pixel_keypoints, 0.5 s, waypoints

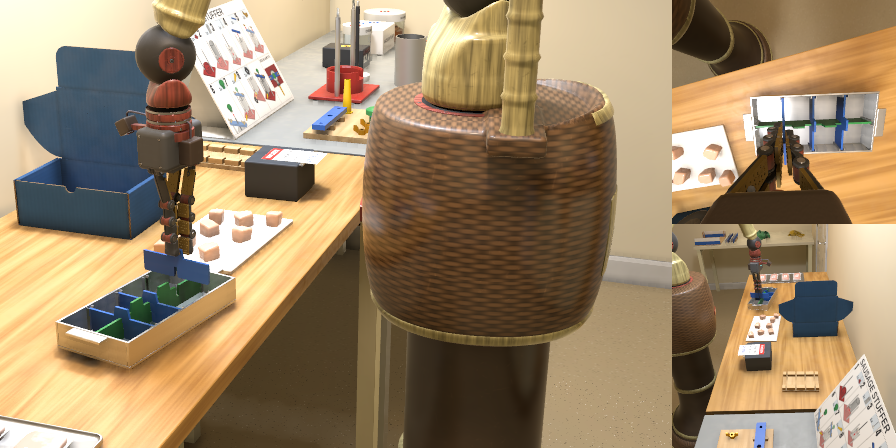R -236 27 1521, -1 93 36, -48 31 -82, 3. Camera 673, 1 -94 -35

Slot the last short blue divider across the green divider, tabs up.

R336409502343522501336528503
